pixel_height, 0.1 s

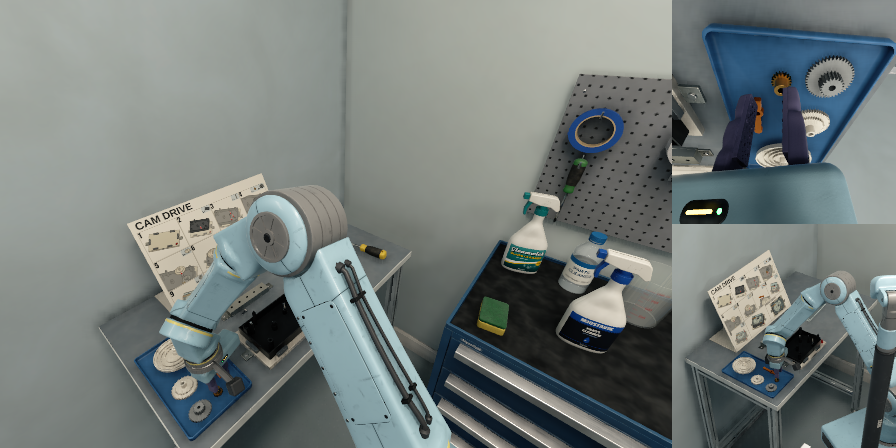R -258 636 368, 1 100 0, -39 0 -92, 25. Base. Camera 683, 0 53 85, 100 0 0

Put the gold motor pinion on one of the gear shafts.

R211385045500487501500 B500500500
